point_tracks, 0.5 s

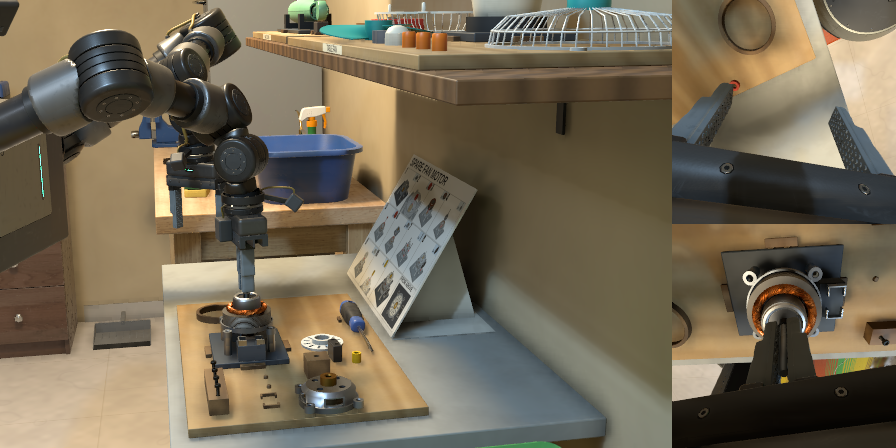R -147 98 1497, 2 97 22, 36 20 -91, 8. L -259 0 1724, 1 98 22, -89 -9 45, 89. Base. Camera 558, -1 -97 -22
0: (242.6, 211.0, 1.470)
1: (243.2, 280.1, 1.509)
2: (247.8, 284.5, 1.484)
10: (195.6, 160.1, 1.698)
11: (175.0, 220.2, 1.749)
12: (222.4, 225.6, 1.700)
base: (0.000, 0.000, 0.000)

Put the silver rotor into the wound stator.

0: (242.6, 218.3, 1.472)
1: (243.8, 287.7, 1.509)
2: (247.1, 291.0, 1.490)
10: (195.4, 160.1, 1.698)
11: (174.8, 220.2, 1.749)
12: (222.2, 225.5, 1.700)
